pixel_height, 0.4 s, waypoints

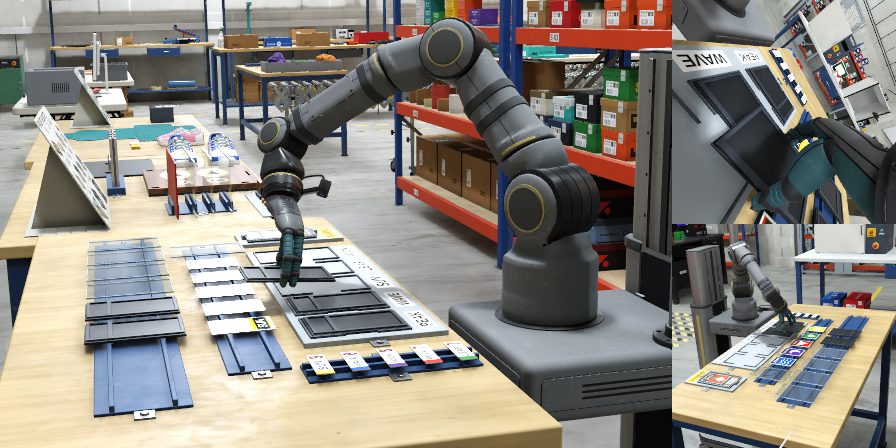R -86 380 1490, -18 98 -5, 22 -1 -98, 78, tips 13 -4 104, 18 86 104, 3 87 105. Base. Camera 423, 0 20 98, 100 2 0

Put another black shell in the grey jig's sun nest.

R315267032500500502485t500507501i500495501m500498500 B500500500
